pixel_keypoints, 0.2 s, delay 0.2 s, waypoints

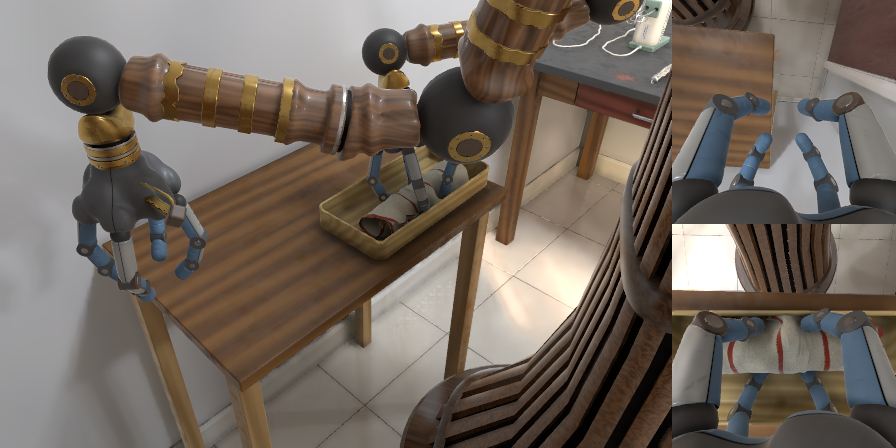R 165 -60 1120, 27 88 38, -96 23 15, 81, tips 0 -50 179, 49 -5 178, -4 50 178, -53 6 178. L -254 63 780, 4 79 61, 6 61 -79, 60, tips 0 40 179, 39 0 179, 0 -40 179, -40 0 179. Base. Camera 679, -4 -79 -61

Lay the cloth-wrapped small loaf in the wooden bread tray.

R569364495613438495551460498t500487500i515505501m505513501r489494500 L294462499312596502321540497t500500500i500500500m500500500r500500500 B501500500
